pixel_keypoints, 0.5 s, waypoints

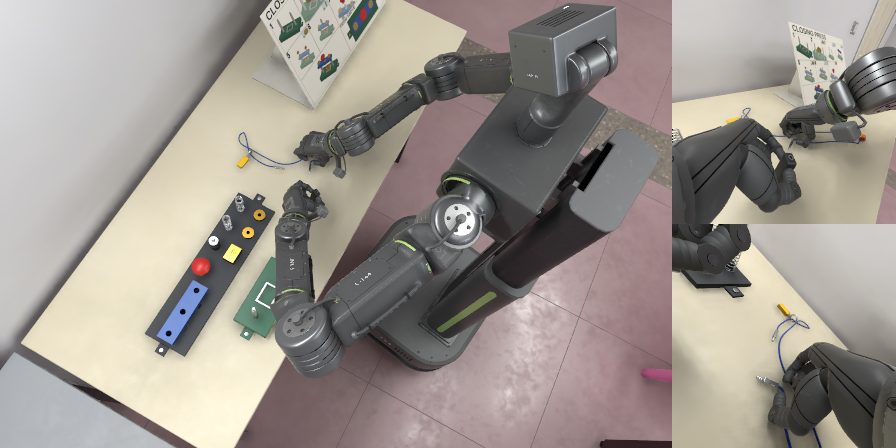R -64 -159 1436, -8 34 94, -94 -35 5, 6, tips 15 25 90, 15 53 92, 6 36 62, -8 34 55, -17 33 50. L -48 -69 1322, 55 -14 82, 61 74 -28, 7, tips 16 -24 91, 15 -50 93, 5 -38 52, -9 -36 47, -18 -35 43. Base. Camera 1292, 8 -35 -94

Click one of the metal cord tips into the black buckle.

R477372501478407501471404501t500504500i501495500m500501499r500500499l499500499 L447463500481459501476451499t500490495i502510494m500500500r500500500l500500500 B500500500
